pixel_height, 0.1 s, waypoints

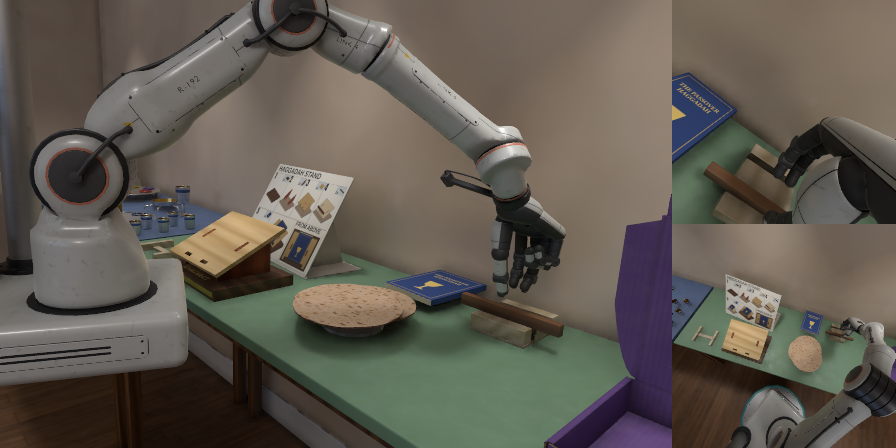R 363 309 966, -1 100 0, 75 1 66, 42, tips 21 35 177, 34 98 178, 9 98 178, -14 57 94, -30 55 84. Base. Camera 419, 1 20 98, 100 -4 0

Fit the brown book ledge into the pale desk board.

R511283109500500500501t500500499i500499500m500500500r500500500l500501500 B500500500
